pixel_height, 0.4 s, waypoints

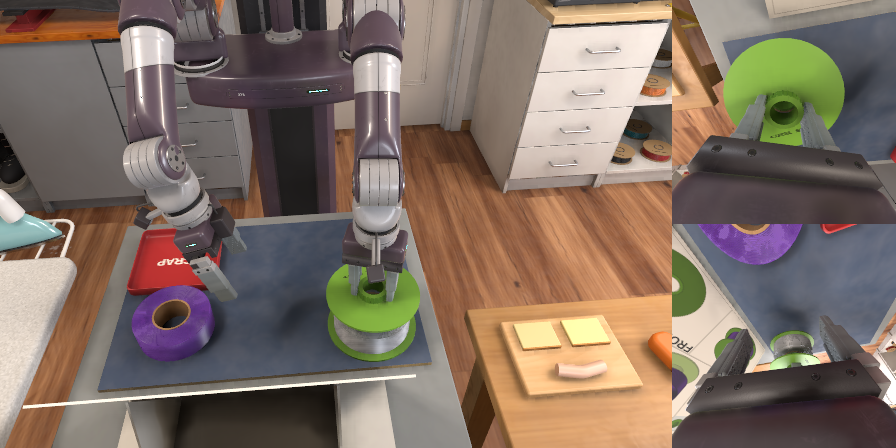R -183 599 553, 31 95 -1, 1 0 100, 94. L 51 646 548, 0 100 0, -97 0 24, 49. Base. Camera 755, -1 67 74, 100 2 0

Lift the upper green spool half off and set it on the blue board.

R230268155 L370266112500544500490 B500500500
